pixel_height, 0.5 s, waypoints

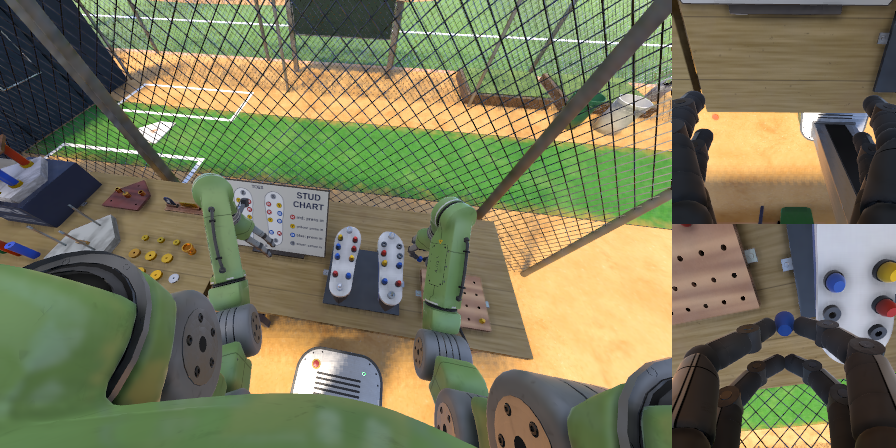R 288 673 344, 5 99 13, -94 1 33, 13, tips 18 -13 146, 18 15 147, -18 6 146, -18 -6 146. L -281 631 349, 0 100 0, 98 0 -18, 126, tips 18 74 147, 18 -74 147, -18 -74 147, -18 74 147. Base. Camera 917, 0 82 57, 100 0 0

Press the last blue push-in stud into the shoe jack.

R403245219500500501487t500504498i500494498m500496498r500504498 L247244286500500500500 B500500500
